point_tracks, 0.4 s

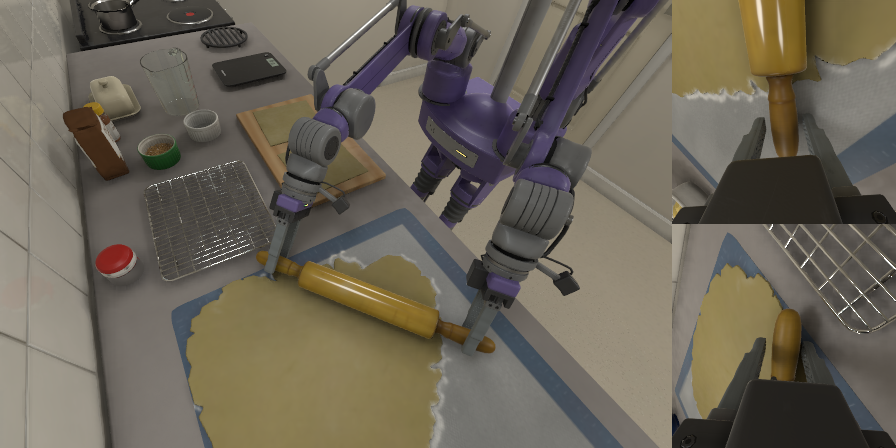R -114 73 614, -33 90 28, 28 -19 94, 40. L 223 191 538, -21 89 41, 32 -33 89, 41. Camera 567, 3 -61 -79
0: (294.1, 203.8, 0.581)
1: (268.5, 266.0, 0.586)
2: (282.6, 256.6, 0.642)
10: (497.3, 277.8, 0.489)
11: (466.5, 325.0, 0.565)
12: (468.4, 348.3, 0.511)

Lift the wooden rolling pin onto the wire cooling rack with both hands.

0: (294.0, 203.9, 0.581)
1: (273.4, 262.8, 0.605)
2: (278.1, 259.7, 0.624)
10: (496.8, 277.8, 0.489)
11: (467.1, 332.1, 0.547)
12: (467.7, 340.1, 0.529)
